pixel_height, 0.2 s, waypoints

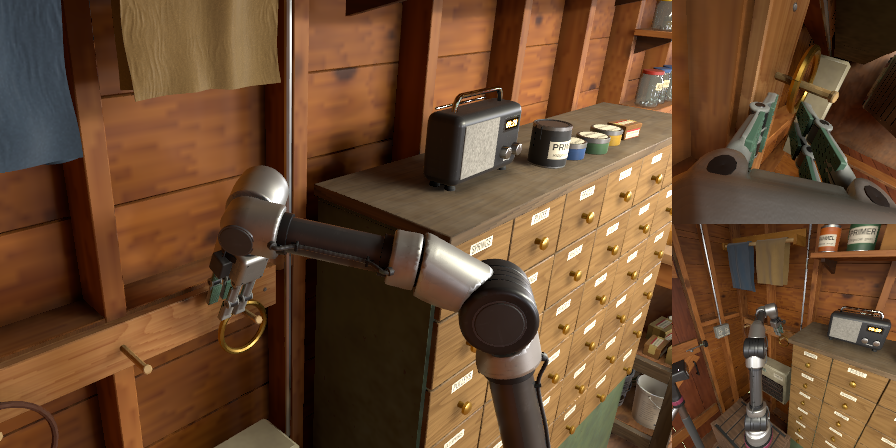R -178 552 936, -28 91 29, 64 41 -65, 28. Camera 924, 1 39 92, 100 -3 0

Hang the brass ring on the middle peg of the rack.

R226317332501502501500
